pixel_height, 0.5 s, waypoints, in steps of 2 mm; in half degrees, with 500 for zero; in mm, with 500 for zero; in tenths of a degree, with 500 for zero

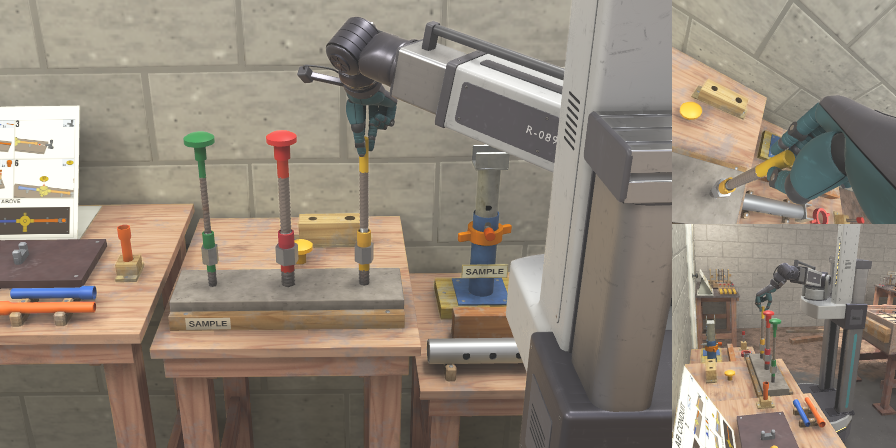R 41 474 1324, 0 100 -1, 29 1 96, 11, tips 14 33 122, 24 60 122, 5 59 123, -7 29 65, -16 31 56. Base. Camera 1566, -1 43 90, 100 2 0

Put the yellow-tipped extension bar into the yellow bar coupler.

R362144547501574499512t502495499i500508501m501509500r499499506l499500507 B500500500
